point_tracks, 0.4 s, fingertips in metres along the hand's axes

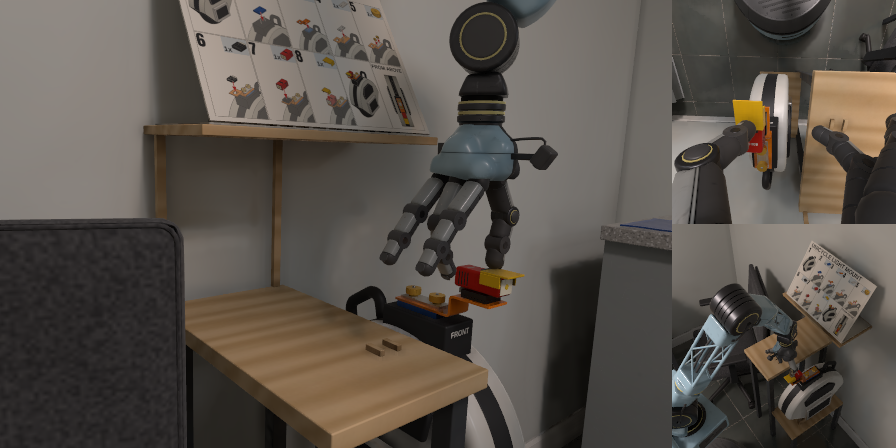R 184 44 693, -2 99 17, -79 9 -60, 75, tips 0 -50 178, 30 124 157, 0 48 178, -30 125 157. Base. Camera 1059, 3 -99 -15
0: (476.8, 166.6, 0.673)
1: (492.7, 251.6, 0.722)
2: (448.0, 260.6, 0.665)
3 thumb: (0.000, -0.050, 0.178)
4 index: (0.030, 0.124, 0.157)
5 middle: (0.000, 0.048, 0.178)
6 ring: (-0.030, 0.125, 0.157)
base: (0.000, 0.000, 0.000)

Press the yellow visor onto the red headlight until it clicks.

0: (479.0, 158.9, 0.673)
1: (493.7, 245.3, 0.720)
2: (449.3, 252.4, 0.663)
3 thumb: (0.000, -0.050, 0.176)
